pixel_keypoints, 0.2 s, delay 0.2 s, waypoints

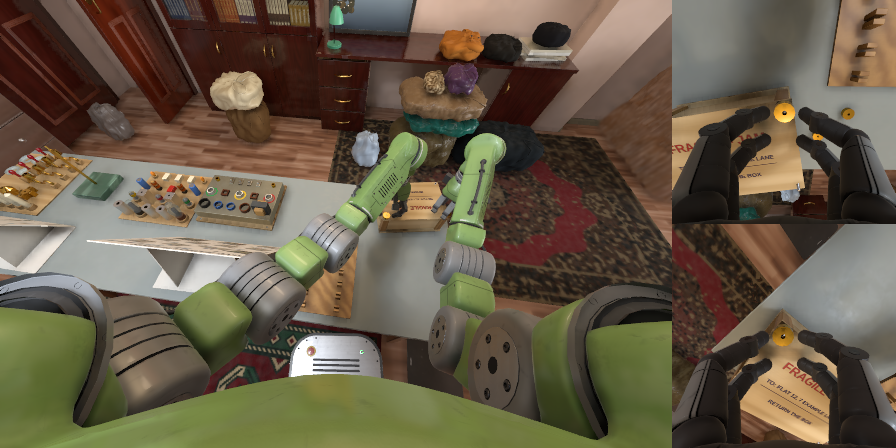R 376 -52 779, 0 52 85, -73 58 -36, 31, tips 19 -24 147, 18 24 147, -18 23 147, -18 -23 147. L 178 -50 776, 0 52 85, -99 -13 8, 31, tips 18 23 147, 18 -24 147, -18 -23 147, -18 23 146. Base. Camera 753, 0 -52 -85

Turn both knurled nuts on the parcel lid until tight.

R621449494603475497607489492t500499500i500500500m500500500r500500500 L553445497540487480551472514t500500500i500500500m500500500r500499500 B501500500
